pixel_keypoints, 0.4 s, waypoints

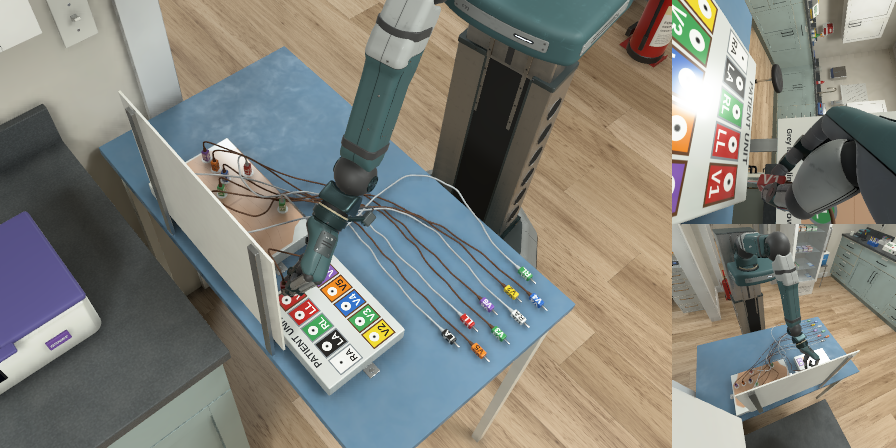R -87 112 1254, -64 53 56, -1 72 -69, 2, tips 15 34 124, 16 57 125, 6 45 63. Base. Camera 1199, 1 -55 -83

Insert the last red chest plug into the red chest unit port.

R494547510452591507452602510t501507498i501494498m500501499 B500500500
